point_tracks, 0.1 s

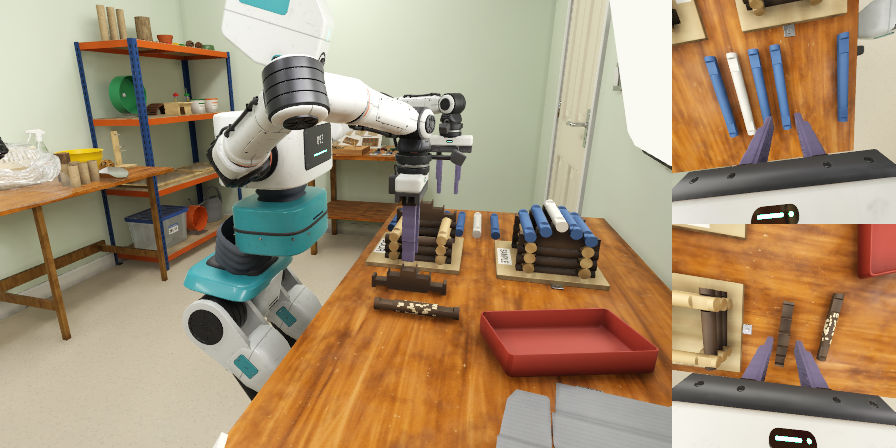R 154 56 892, 2 95 30, -31 29 -91, 40. L 349 -108 1349, 2 96 29, -95 -7 31, 40. Base. Camera 404, -2 -96 -29
0: (411.1, 193.6, 0.856)
1: (411.3, 245.2, 0.919)
2: (406.9, 255.3, 0.864)
10: (448.6, 149.9, 1.314)
11: (436.7, 188.0, 1.358)
12: (456.4, 188.9, 1.339)
base: (0.000, 0.000, 0.000)

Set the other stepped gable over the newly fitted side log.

0: (410.5, 197.9, 0.859)
1: (410.8, 249.1, 0.922)
2: (406.2, 259.3, 0.867)
